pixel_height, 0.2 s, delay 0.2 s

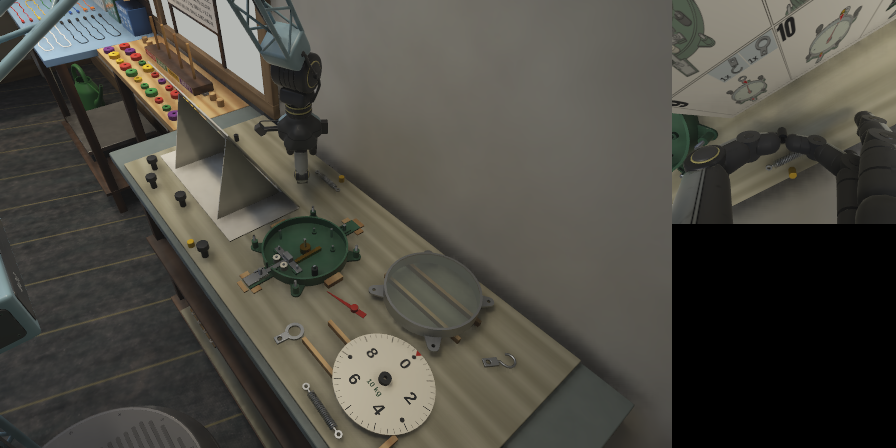R -77 660 881, 0 100 6, -7 -6 100, 5, tips 0 -17 158, 30 100 175, 0 12 160, -30 97 175. Camera 722, 1 69 72, 100 -1 0

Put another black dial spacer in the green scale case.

R316191085500500500495t500505498i500499501m500493497r500498501
